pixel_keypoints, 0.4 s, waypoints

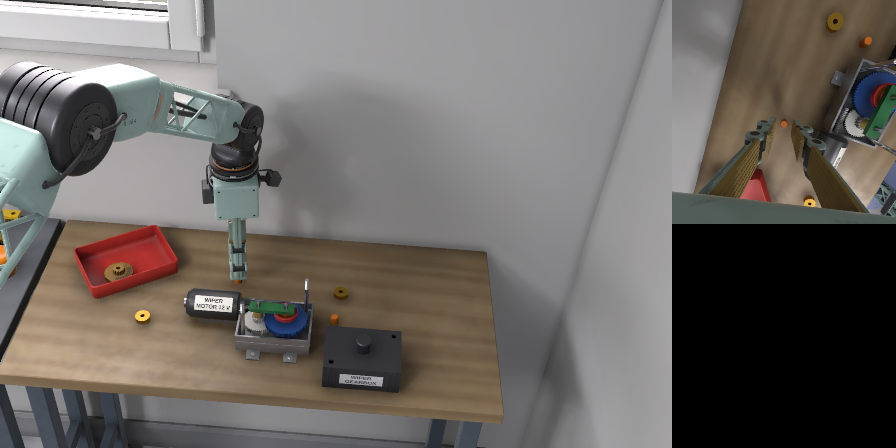R -197 78 1710, -5 76 65, 15 65 -74, 31. Camera 1237, 5 -76 -65

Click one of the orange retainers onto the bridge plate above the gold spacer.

R400506511
